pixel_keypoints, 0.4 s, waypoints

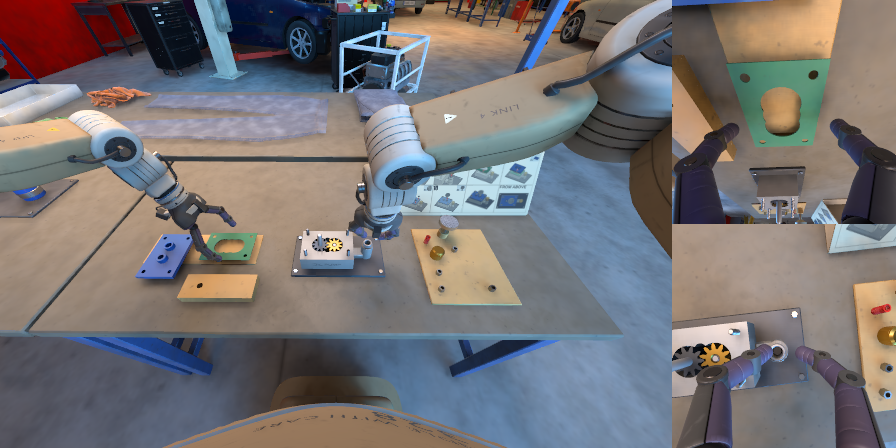R 89 27 544, 6 36 93, 99 12 -11, 24, tips 0 -20 146, 0 20 146. L -296 40 595, 35 62 70, 1 -75 67, 98, tips 0 58 146, 0 -57 147. Base. Head 0 48. Camera 516, 0 -67 -75

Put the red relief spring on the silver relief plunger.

R603480588578505573598511566t500500500i500500500 L352476500396494504380551495t500500500i500500500 B500500500
